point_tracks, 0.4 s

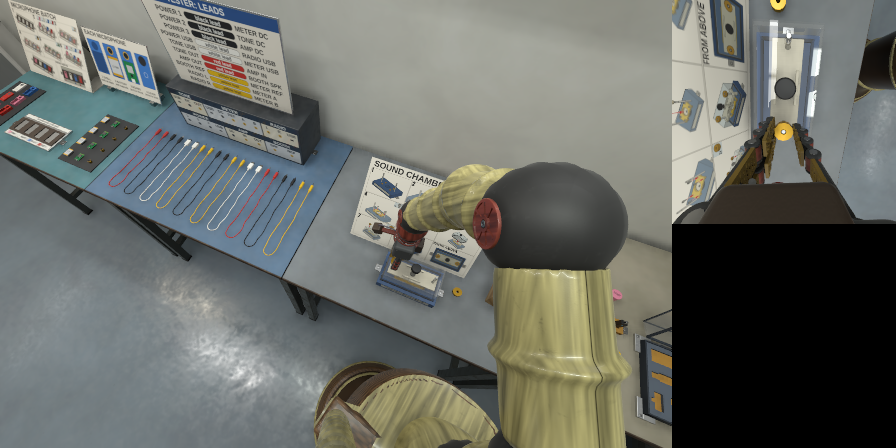R 187 114 928, 1 47 88, -32 84 -45, 27. Base. Camera 986, 0 -47 -88
0: (402.6, 243.7, 0.822)
1: (396.8, 252.9, 0.938)
2: (393.4, 266.4, 0.917)
base: (0.000, 0.000, 0.000)

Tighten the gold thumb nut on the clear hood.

0: (402.5, 243.7, 0.822)
1: (401.1, 257.4, 0.931)
2: (388.9, 261.9, 0.924)
